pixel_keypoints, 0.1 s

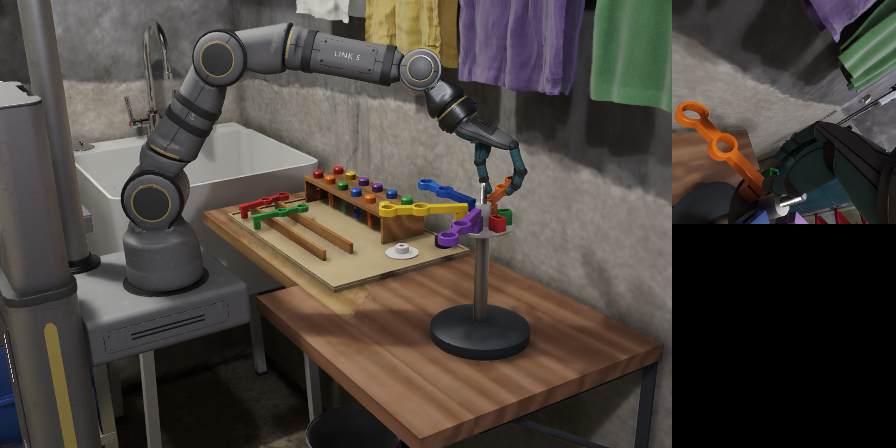R 256 -58 1245, 14 95 29, 87 2 -49, 23, tips 13 19 106, 17 55 105, 3 55 105. Base. Camera 632, -3 -94 -34

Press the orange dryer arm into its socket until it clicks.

R656327500651441499675441500t500504499i500500500m500500500 B500500500
